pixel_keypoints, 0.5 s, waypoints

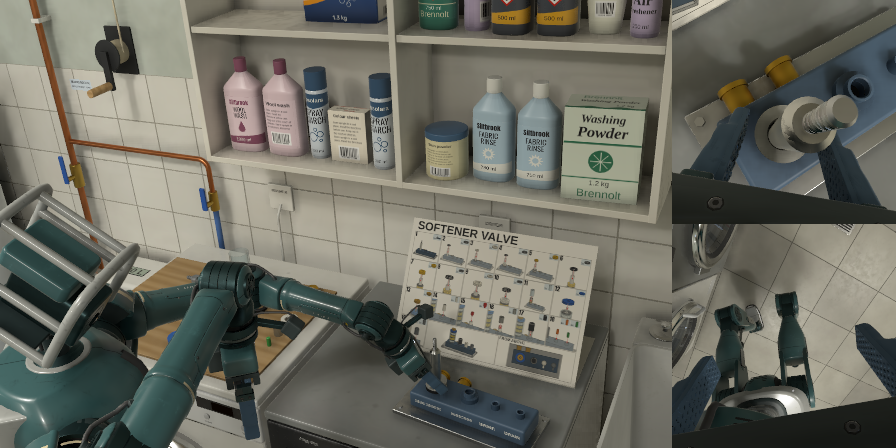R -131 267 1156, 9 89 45, 20 43 -88, 110. L 204 317 1598, 63 63 46, 23 42 -88, 55. Base. Camera 1092, -9 -89 -45

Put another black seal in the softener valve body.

R400667500 L539662494581728494566692499 B500500500
